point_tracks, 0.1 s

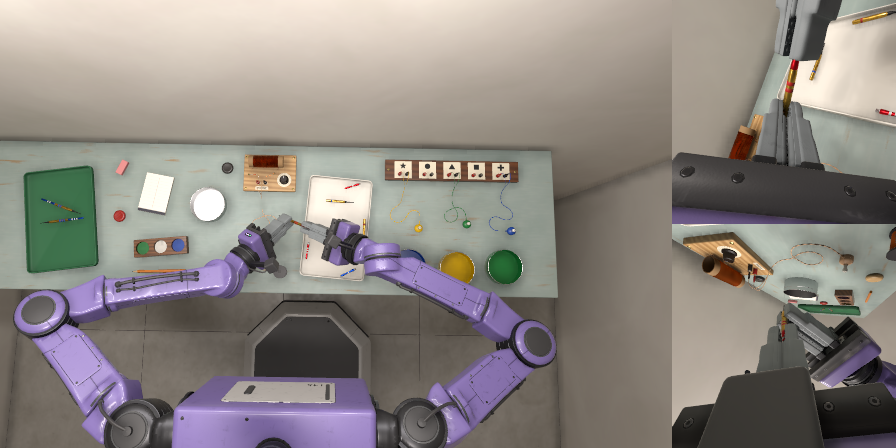R -65 9 1035, -78 -32 54, -27 95 16, 4. L -122 -6 1065, 60 -61 52, 16 73 67, 6. Base. Camera 1169, 1 -13 -99
0: (348.0, 244.6, 0.970)
1: (308.7, 222.1, 1.033)
2: (305.9, 231.8, 1.037)
10: (249.6, 252.3, 1.002)
11: (285.8, 224.4, 1.073)
12: (283.3, 216.6, 1.056)
base: (0.000, 0.000, 0.000)

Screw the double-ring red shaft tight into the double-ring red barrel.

0: (347.9, 244.6, 0.970)
1: (308.1, 222.9, 1.032)
2: (306.4, 230.9, 1.037)
10: (249.5, 252.4, 1.003)
11: (285.5, 223.6, 1.071)
12: (283.5, 217.5, 1.058)
